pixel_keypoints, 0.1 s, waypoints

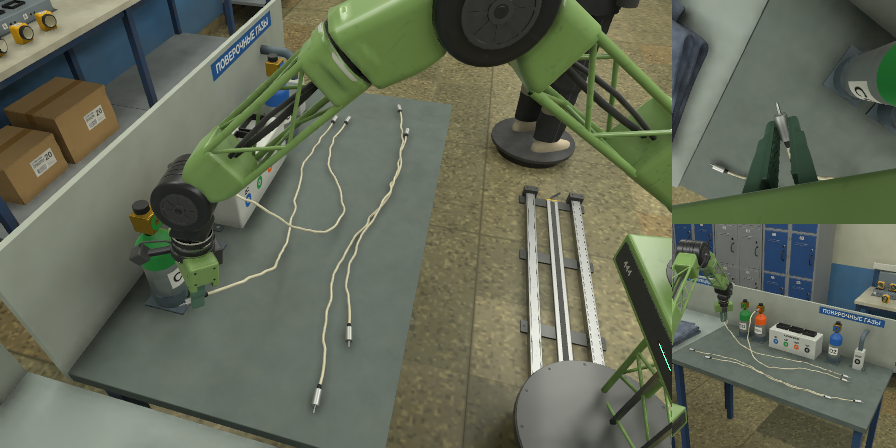R -250 140 823, -15 77 62, -52 -59 62, 13. Base. Camera 797, 0 -72 -69

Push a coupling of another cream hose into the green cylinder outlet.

R363500486365581496364568489 B500500500
